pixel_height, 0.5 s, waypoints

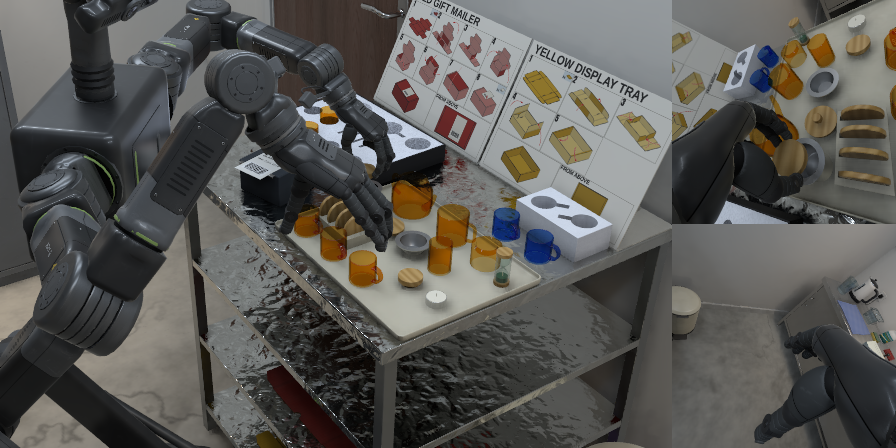R -1 621 976, 0 100 0, 99 0 -13, 96, tips 15 -12 123, 21 106 124, 4 106 125, -13 107 122, -28 104 102. L 61 924 1683, 0 100 0, -91 0 41, 41, tips 15 -18 124, 24 -73 125, 6 -73 125, -10 -41 57, -22 -41 52. Base. Camera 1036, 0 53 85, 100 0 0

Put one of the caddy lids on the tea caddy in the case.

R333227415500500500500 L350137112500500500485t501486497i499507498m500507498r499499499l500500500 B500500500
